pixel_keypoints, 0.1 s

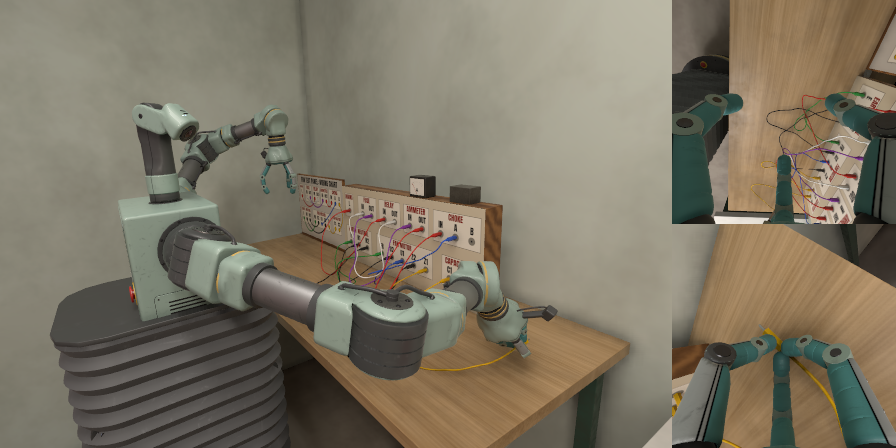R 389 259 800, 56 64 52, -61 75 -26, 6, tips 0 -18 147, 8 1 142, -8 1 142. L -189 -128 1323, 8 95 30, 28 -31 91, 94, tips 0 55 146, 48 -28 147, -48 -27 147. Base. Camera 1330, -6 -97 -24

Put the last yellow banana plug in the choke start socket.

R643618458667658460662671462t500500500i491499495m509500496 L442394500453440503438450496t500499500i500500500m500500500 B500500500
